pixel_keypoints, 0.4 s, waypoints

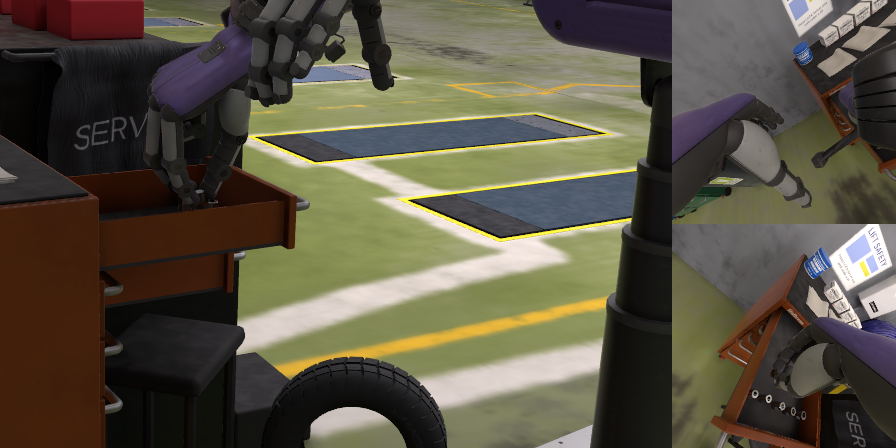R -205 -56 1671, -9 86 50, -90 14 -41, 2, tips 25 67 217, 41 99 220, 11 92 217, -17 71 102, -38 71 93. L -15 -188 1446, -5 96 28, 78 -14 62, 168, tips 26 18 216, 37 -182 218, 7 -183 219, -22 -184 213, -49 -181 180. Camera 693, 5 -96 -28

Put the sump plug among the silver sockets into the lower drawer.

R360313509364422508353424509t502506498i499494498m500500500r500502496l500501497 L492145501
